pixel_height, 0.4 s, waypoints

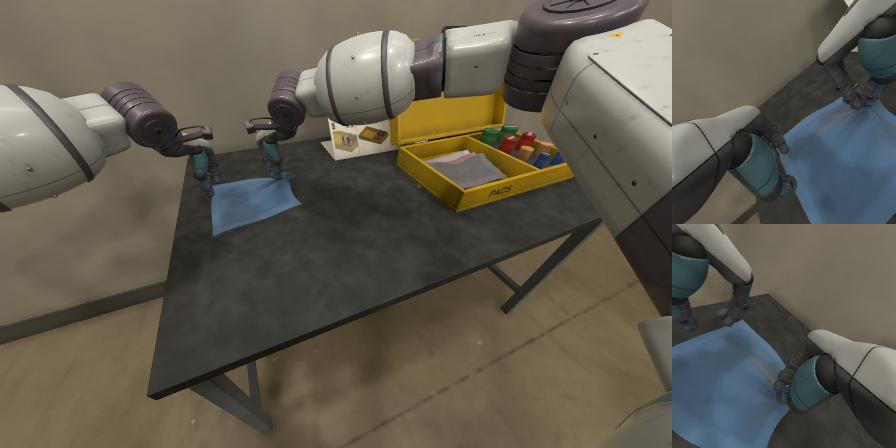R -185 354 628, 0 100 0, -58 0 81, 0, tips 20 48 152, 31 60 154, 5 62 153. L -352 351 557, 0 100 2, 20 2 -98, 39, tips 21 -28 153, 30 -88 155, 6 -88 155. Base. Head -22 42. Camera 432, 0 67 74, 100 0 0

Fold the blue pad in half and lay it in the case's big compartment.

R273167093t506532485i497479489m502491495 L217190056500502500499t500500500i500500500m500500500 B500500500 E500500
